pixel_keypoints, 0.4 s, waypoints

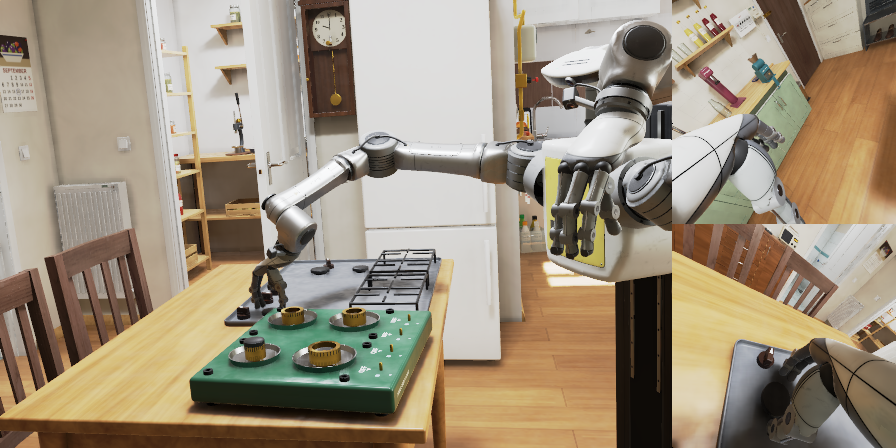R -166 205 1760, 8 98 18, -74 -6 67, 64, tips 12 11 134, 26 91 136, 7 91 135, -11 43 71. L 306 12 844, 8 98 18, 69 -19 70, 104, tips 9 10 133, 25 -112 135, 6 -113 135, -11 -113 131. Base. Camera 539, -8 -98 -18

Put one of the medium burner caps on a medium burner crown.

R430559501441629508428625495t502516501i500482500m500483500r500500500 L748366500 B500500500
